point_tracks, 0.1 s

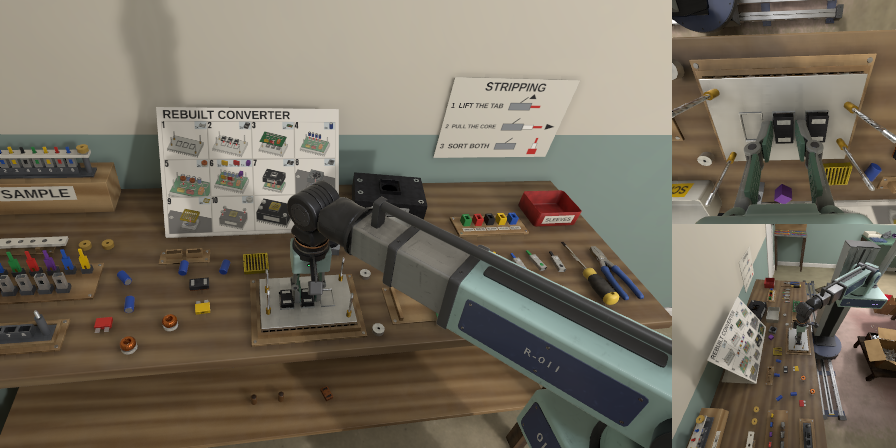R -59 141 919, -9 76 65, -98 4 -19, 29. Base. Camera 753, 9 -76 -64
0: (309.7, 250.0, 0.841)
1: (318.1, 291.2, 0.923)
2: (294.4, 292.9, 0.914)
base: (0.000, 0.000, 0.000)

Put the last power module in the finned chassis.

0: (309.7, 246.9, 0.836)
1: (320.3, 288.5, 0.920)
2: (292.2, 290.4, 0.909)
